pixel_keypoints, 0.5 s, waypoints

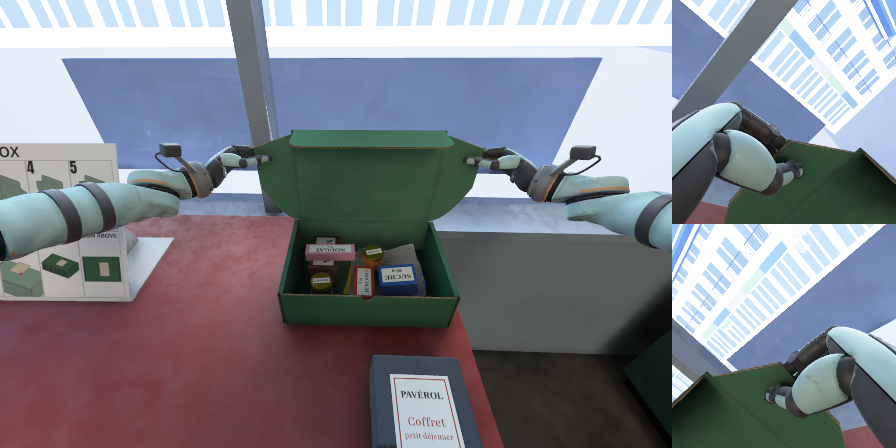R 247 -122 556, -99 -9 13, 16 -60 78, 0, tips 13 33 104, 18 42 105, 1 42 104. L -131 -128 567, 100 -6 5, 8 62 -78, 0, tips 14 -32 103, 18 -42 104, 4 -42 105. Base. Head 2 24. Camera 1280, -1 -79 -62

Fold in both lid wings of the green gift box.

R702417464630404502630398500t505529483i497477487m503491495 L368412456435402494434395493t503472484i498515492m501514490 B500500500 E501500
